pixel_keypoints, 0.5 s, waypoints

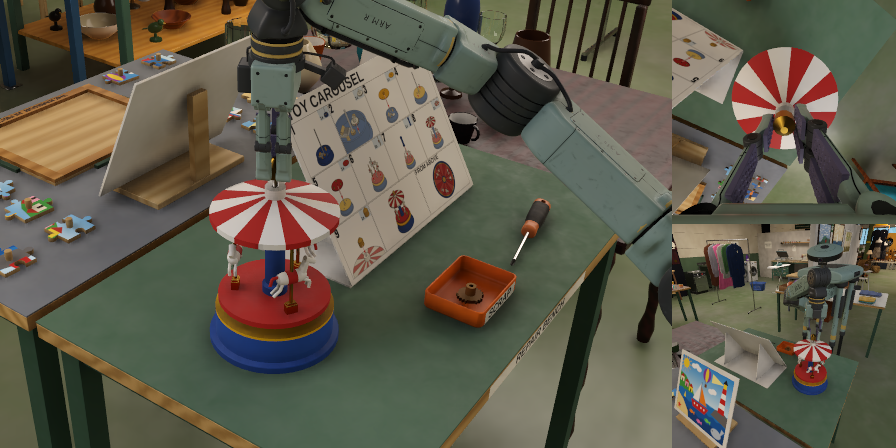R -79 -82 1186, -4 85 53, -9 52 -85, 24. Base. Camera 835, 4 -85 -52

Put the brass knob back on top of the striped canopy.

R440289505441406503438426507 B500500500
